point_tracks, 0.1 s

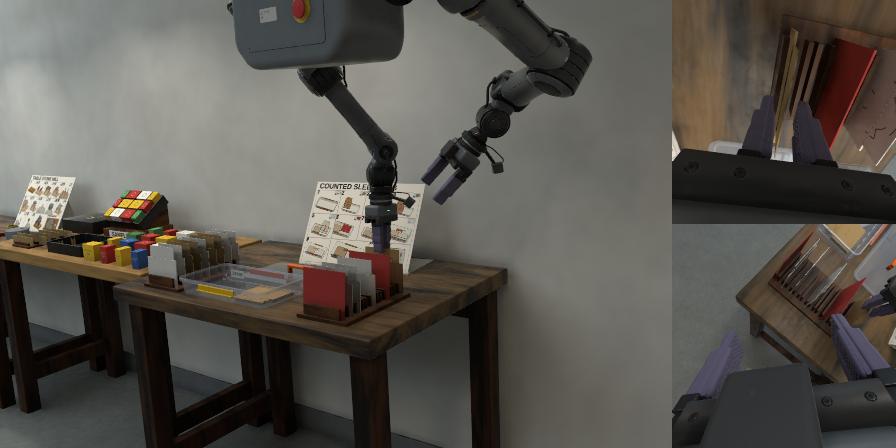R 233 -86 1716, -61 73 30, -16 -48 86, 94. L 130 66 2042, 2 99 14, -63 12 -77, 22. Base. Camera 1398, -6 -98 -19
0: (466.3, 148.8, 1.680)
1: (439.6, 198.0, 1.666)
2: (426.4, 177.0, 1.765)
10: (380.1, 204.3, 2.026)
11: (376.5, 247.4, 2.026)
12: (385.1, 245.2, 2.058)
base: (0.000, 0.000, 0.000)

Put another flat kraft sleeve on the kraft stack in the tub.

0: (466.3, 148.8, 1.680)
1: (439.6, 197.9, 1.667)
2: (426.4, 176.9, 1.765)
10: (380.3, 205.4, 2.026)
11: (376.7, 248.4, 2.026)
12: (385.3, 246.2, 2.059)
